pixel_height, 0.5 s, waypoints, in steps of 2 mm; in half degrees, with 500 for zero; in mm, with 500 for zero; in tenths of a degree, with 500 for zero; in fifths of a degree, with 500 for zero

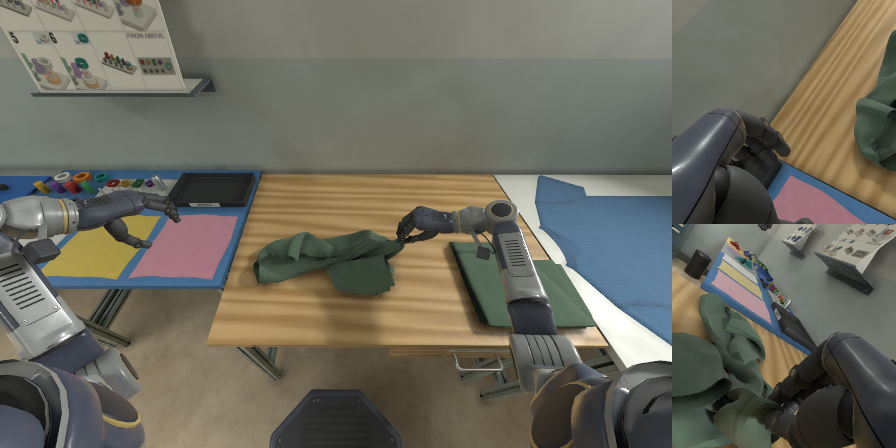R 191 542 417, -49 86 12, -84 -50 21, 0, tips 15 36 125, 21 52 126, 4 51 127, -12 47 122, -28 49 109. L -386 404 334, 15 96 21, -57 26 -78, 60, tips 15 -9 124, 21 -84 125, 4 -84 125, -13 -84 122, -28 -87 109. Base. Head 0 49. Camera 776, 0 75 66, 100 0 0

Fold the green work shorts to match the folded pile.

R395210163502509506499t505537480i498478489m501487492r500500500l500501500 L159229186500500500499t500500500i500500500r500501500l500500500 B500500500 E500500
